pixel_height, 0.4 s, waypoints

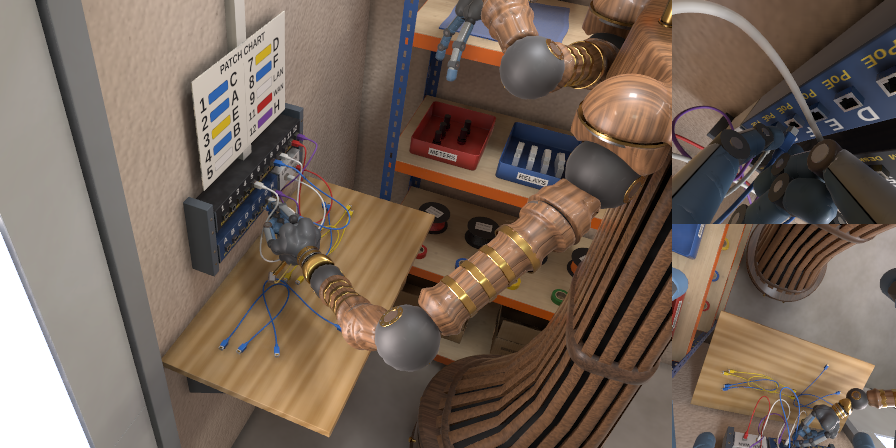R 383 661 1340, 13 97 -20, -71 -5 -70, 195, tips 0 -118 175, 118 0 175, 0 125 171, -125 0 171. L -107 1039 1215, -51 0 86, -86 -1 -51, 0, tips 0 -21 146, 13 0 181, 0 24 104, -13 0 181. Base. Camera 1254, 3 66 75, 100 -5 0

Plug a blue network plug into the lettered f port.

R482063592t500499500i500500500m500500500r500500500 L272210215498501490500t500495494i484499491m500501507r515500491
